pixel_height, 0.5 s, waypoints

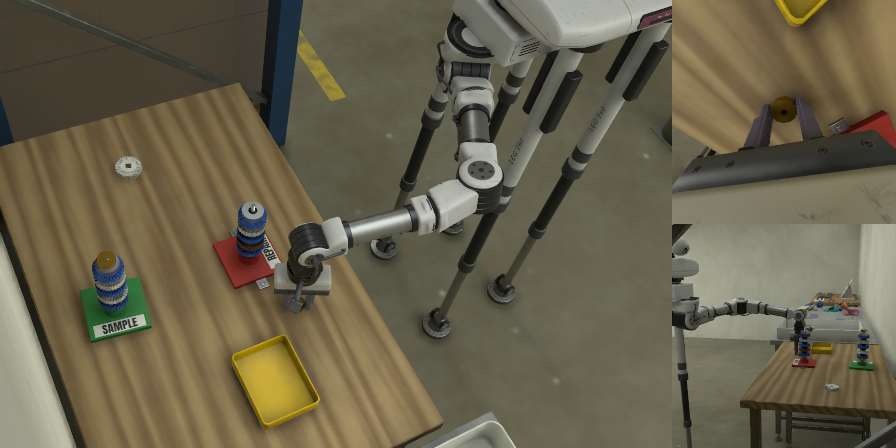R 116 1440 823, 0 100 0, -100 0 -5, 33. Camera 1457, 11 81 58, 99 -14 0

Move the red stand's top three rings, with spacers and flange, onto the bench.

R297301018500500500552
